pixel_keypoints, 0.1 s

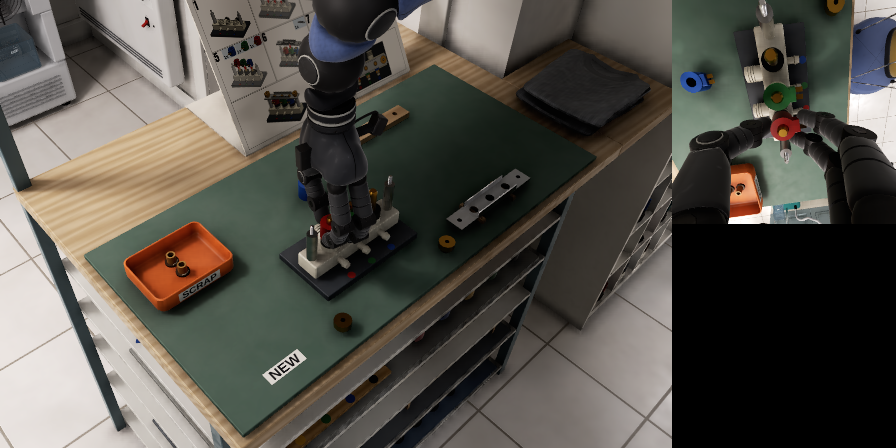R -6 -1 958, 0 71 70, 53 60 -60, 25, tips 0 -26 176, 15 26 178, -15 17 178. Base. Camera 785, 4 -69 -72

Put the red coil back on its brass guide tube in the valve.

R495397499486481501504512498t500499500i500501500m500502500 B500500500
